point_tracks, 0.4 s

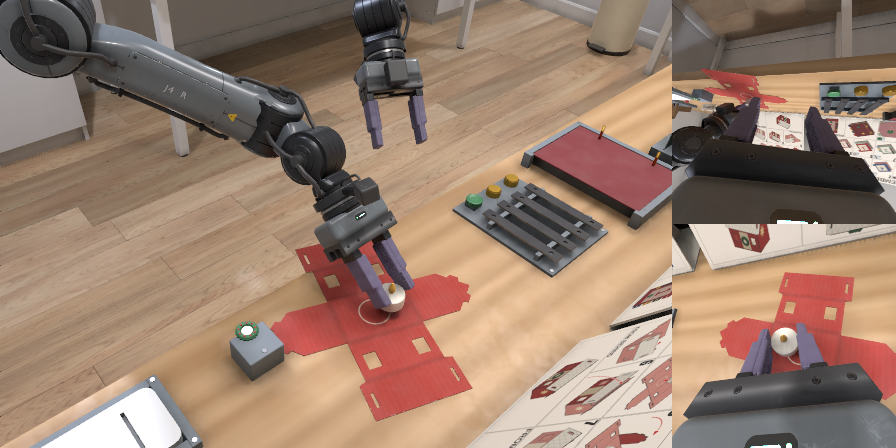R 74 88 768, 50 87 3, -73 44 -52, 36. L 102 -140 931, 16 99 -6, 96 -14 23, 64. Base. Camera 1411, 4 -75 -66
0: (345.7, 211.4, 0.765)
1: (404.5, 278.8, 0.782)
2: (376.2, 299.6, 0.753)
10: (385.9, 65.1, 0.938)
11: (422.2, 134.0, 0.940)
12: (373.6, 139.7, 0.921)
base: (0.000, 0.000, 0.000)

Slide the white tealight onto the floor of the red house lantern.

0: (353.1, 209.5, 0.779)
1: (391.4, 291.5, 0.774)
2: (360.2, 300.0, 0.760)
10: (386.0, 65.1, 0.938)
11: (422.3, 134.0, 0.940)
12: (373.7, 139.7, 0.921)
